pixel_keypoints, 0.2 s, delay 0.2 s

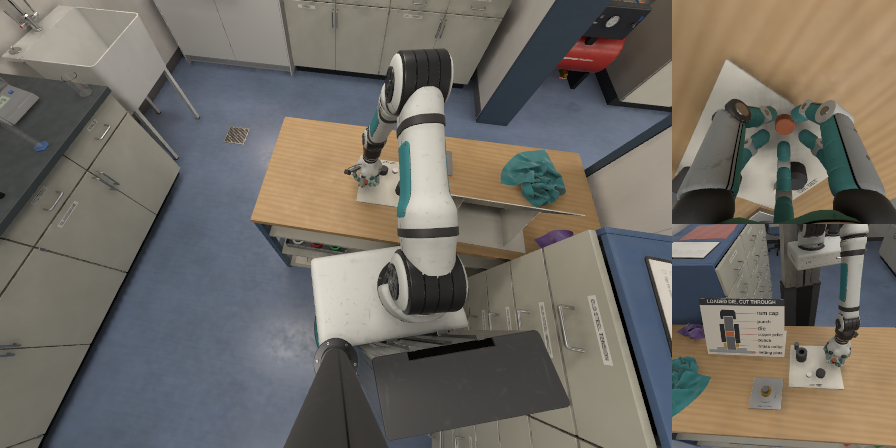R 132 -194 1068, 0 40 92, 46 -81 36, 39, tips 0 -28 147, 26 -9 146, 16 22 146, -16 22 147, -26 -8 146. Base. Camera 934, 0 -40 -92

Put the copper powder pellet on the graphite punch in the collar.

R532409508527441509530429505t500502500i499501501m500499501r501498500l501500501 B500500500
